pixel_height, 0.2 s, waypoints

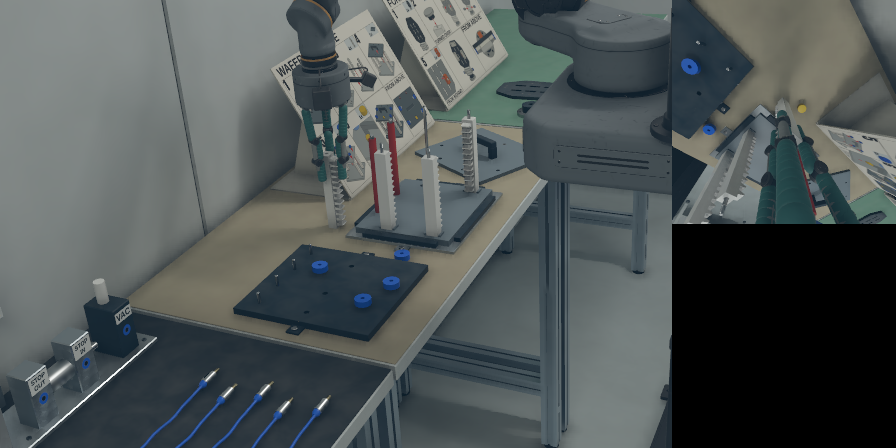R -84 736 1690, 0 100 0, -87 0 49, 26. Base. Camera 841, -5 45 89, 99 10 0

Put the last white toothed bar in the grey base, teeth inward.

R330164115500501500474 B500500500
